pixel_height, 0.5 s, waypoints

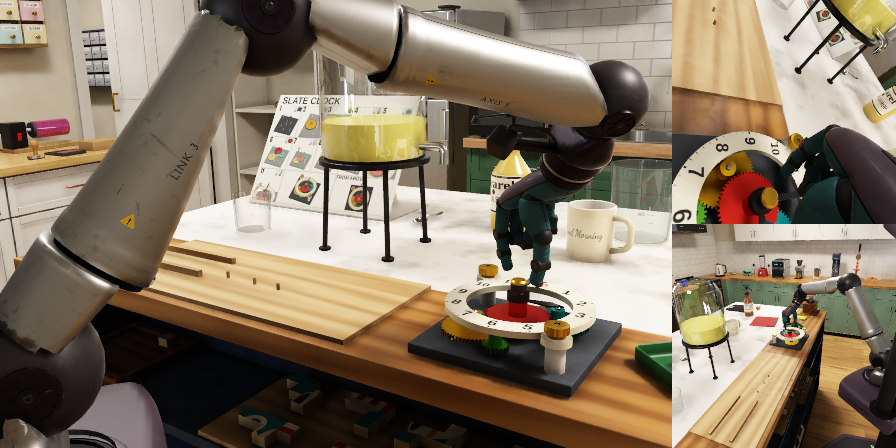R 218 258 760, 0 100 0, -30 0 95, 30, tips 15 16 124, 15 78 125, 7 44 74, -10 40 66, -21 39 59. Base. Camera 359, -1 25 97, 100 3 0

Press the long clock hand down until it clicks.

R495212176500528500499t500500500i500500500m500500500r500500500l500500500 B500500500
